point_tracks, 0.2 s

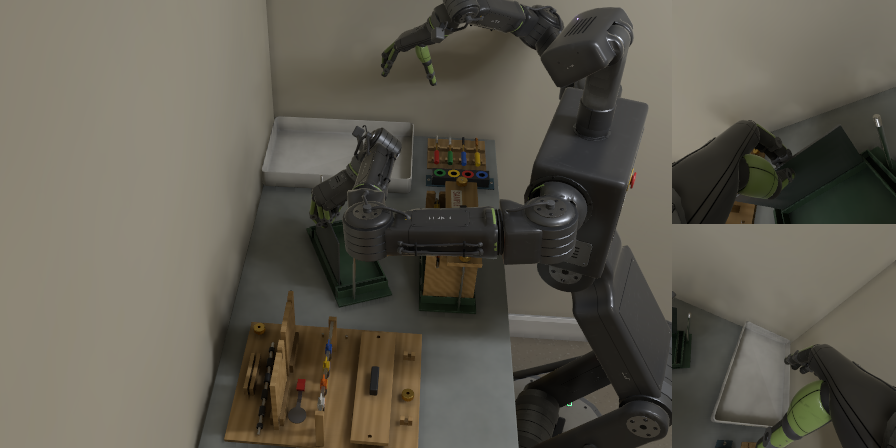R 171 -347 1974, 1 75 67, -92 -25 30, 96, tips 15 -12 123, 21 106 124, 4 106 125, -13 107 122, -28 104 102. L -21 -8 1877, -7 76 64, 96 -13 26, 0, tips 16 -41 123, 24 -53 125, 7 -53 125, -9 -40 59, -20 -38 54. Base. Camera 1390, -1 -74 -67
0: (410.6, 28.8, 1.894)
1: (431.7, 79.9, 1.956)
2: (384.9, 70.0, 1.991)
3: (0.015, -0.012, 0.123)
4: (0.021, 0.106, 0.124)
5: (0.004, 0.106, 0.125)
6: (-0.013, 0.107, 0.122)
7: (-0.028, 0.104, 0.102)
10: (329.3, 176.3, 1.800)
11: (330.0, 218.8, 1.879)
12: (321.4, 220.0, 1.874)
13: (0.016, -0.041, 0.123)
14: (0.024, -0.053, 0.125)
15: (0.007, -0.053, 0.125)
16: (-0.009, -0.040, 0.059)
17: (-0.020, -0.038, 0.054)
base: (0.000, 0.000, 0.000)

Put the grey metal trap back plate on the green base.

0: (410.7, 28.8, 1.894)
1: (431.8, 80.0, 1.956)
2: (384.9, 69.9, 1.991)
10: (330.0, 180.0, 1.803)
11: (330.5, 221.9, 1.884)
12: (321.9, 223.1, 1.879)
13: (0.021, -0.079, 0.100)
14: (0.019, -0.033, 0.115)
15: (0.004, -0.033, 0.113)
16: (-0.010, -0.040, 0.059)
